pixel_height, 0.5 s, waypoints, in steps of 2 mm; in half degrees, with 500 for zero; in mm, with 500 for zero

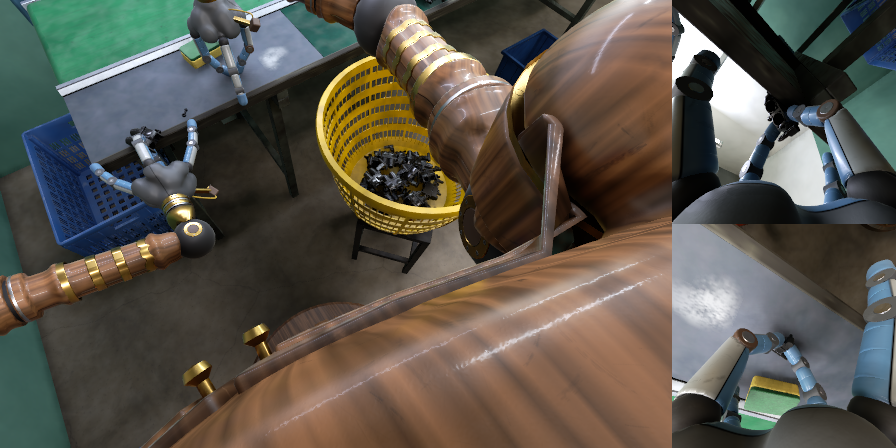R -272 609 728, 2 100 -4, -94 0 -33, 6, tips 0 -13 178, 132 0 168, 0 13 178, -131 0 168. L -447 616 478, -55 0 83, 0 100 0, 18, tips 0 20 177, 116 0 177, 0 -18 178, -116 0 177. Camera 1379, 0 91 41, 100 0 0

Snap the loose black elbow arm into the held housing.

R229059399500499500494t500523484i486500508m500468476r514500508 L145146381500500500485t500479487i500500500m500534476r500500500
